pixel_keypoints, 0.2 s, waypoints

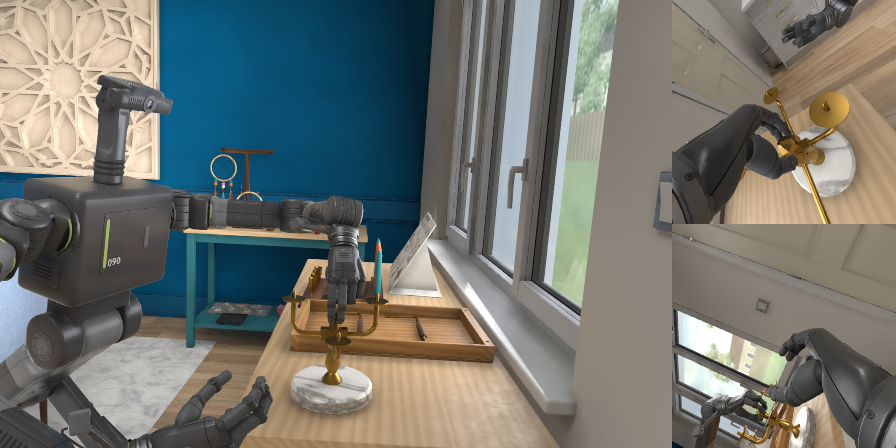R -134 228 700, 46 -50 73, 86 6 -50, 50, tips 15 14 125, 24 79 125, 6 79 125, -10 40 66, -21 39 59. L -1 184 1005, -4 99 15, -6 -16 99, 31, tips 16 -23 125, 24 -68 126, 6 -68 125, -10 -43 56, -22 -41 51. Base. Camera 499, 5 -99 -14

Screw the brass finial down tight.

R349841500388729499424744502t500500500i500500500m500500500r500501500l500500500 L501547501492626499504638500t499500500i500499500m500499500r500502504l501502504 B500500500
